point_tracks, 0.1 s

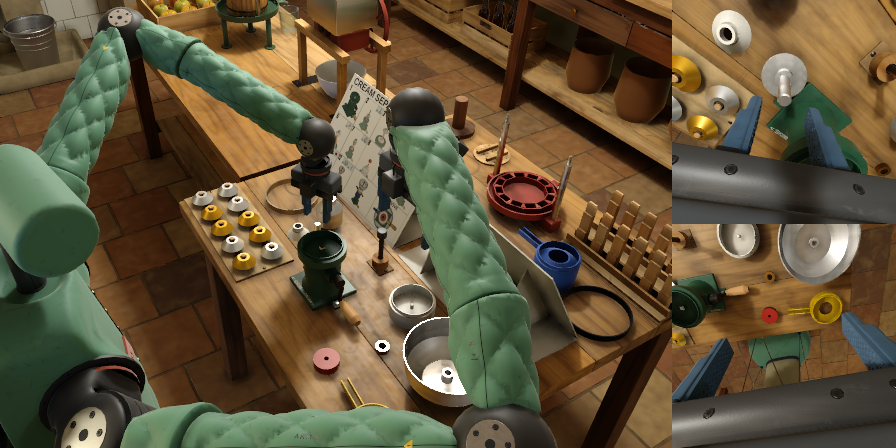R 119 -3 1113, 0 76 65, 55 54 -64, 110. L -45 -25 1531, 0 76 65, 84 35 -41, 44. Base. Camera 1112, 0 -76 -65
0: (409.8, 163.7, 1.035)
1: (382.0, 201.4, 1.154)
2: (428.7, 242.3, 1.072)
10: (315.1, 171.0, 1.453)
11: (327.3, 217.1, 1.517)
12: (304.9, 207.7, 1.544)
base: (0.000, 0.000, 0.000)

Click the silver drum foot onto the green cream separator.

0: (409.7, 163.7, 1.035)
1: (381.9, 201.4, 1.154)
2: (428.7, 242.3, 1.071)
10: (315.6, 172.9, 1.457)
11: (327.7, 218.7, 1.521)
12: (305.4, 209.4, 1.547)
